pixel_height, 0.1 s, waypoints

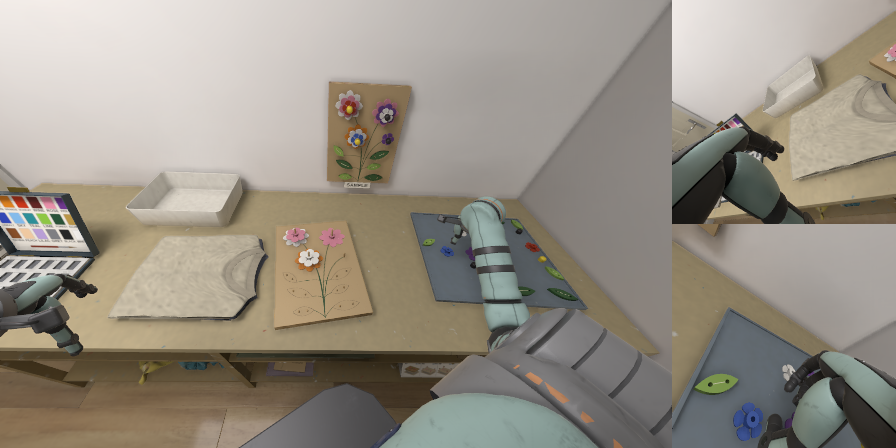R 404 521 485, 0 100 0, 52 0 86, 18, tips 14 18 91, 14 61 91, 5 37 63. L -368 354 142, 0 100 0, 50 0 -87, 81, tips 13 10 103, 18 -89 104, 3 -90 105. Base. Head -30 40. Camera 607, 3 70 71, 100 -5 0

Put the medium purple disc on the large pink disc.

R479242067500514500501t500500500i500499500m500500500 L080316253 B500501500 E501500
